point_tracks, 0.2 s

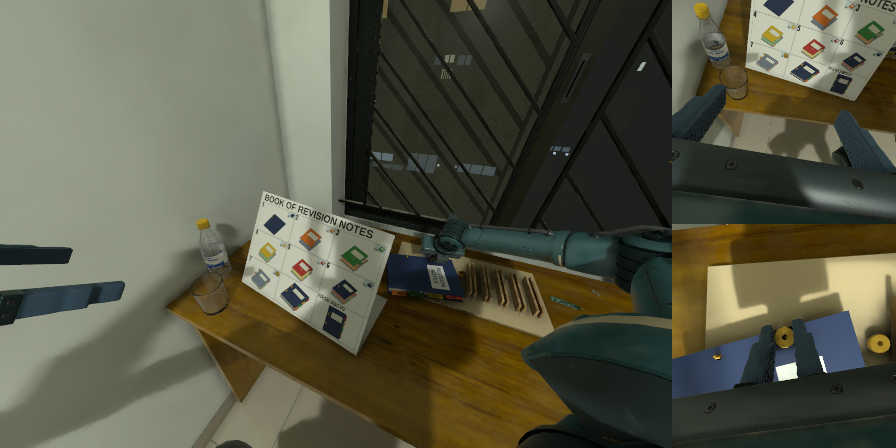R 325 103 751, 13 37 92, 97 13 -19, 19. L -304 57 265, 31 13 94, 90 28 -34, 110. Base. Camera 1307, 0 -84 -55
0: (443.2, 243.5, 0.641)
1: (425.9, 252.9, 0.755)
2: (438.1, 254.7, 0.747)
10: (-165.6, 283.4, 0.153)
11: (109.4, 292.5, 0.243)
12: (53.0, 253.3, 0.287)
base: (0.000, 0.000, 0.000)

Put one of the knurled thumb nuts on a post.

0: (442.8, 244.6, 0.643)
1: (428.5, 254.2, 0.755)
2: (434.8, 255.1, 0.751)
